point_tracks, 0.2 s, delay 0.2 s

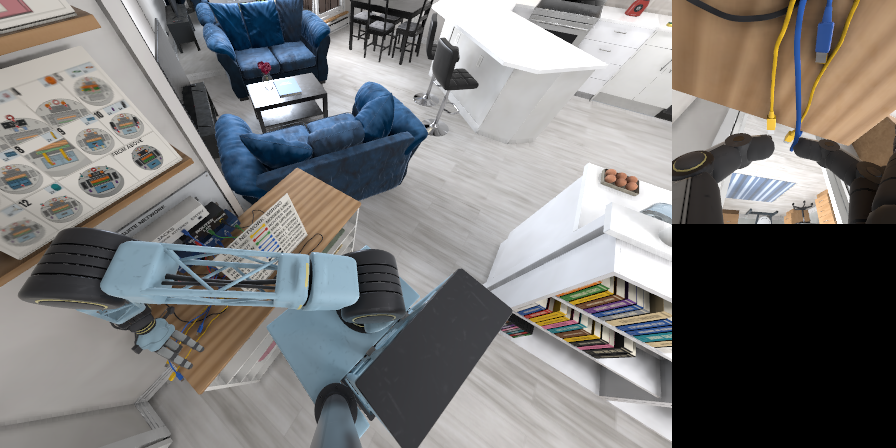R -655 495 875, -2 80 60, 98 15 -17, 20, tips 0 -23 158, 30 125 157, 0 20 160, -30 125 157. Base. Camera 1898, 0 -54 -84
0: (153.0, 334.3, 0.803)
1: (163.1, 348.5, 0.878)
2: (171.8, 351.0, 0.872)
3: (0.000, -0.023, 0.158)
4: (0.030, 0.125, 0.157)
5: (0.000, 0.020, 0.160)
6: (-0.030, 0.125, 0.157)
base: (0.000, 0.000, 0.000)

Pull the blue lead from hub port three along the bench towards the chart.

0: (152.7, 334.4, 0.803)
1: (162.7, 348.6, 0.878)
2: (171.3, 351.1, 0.871)
4: (0.030, 0.124, 0.157)
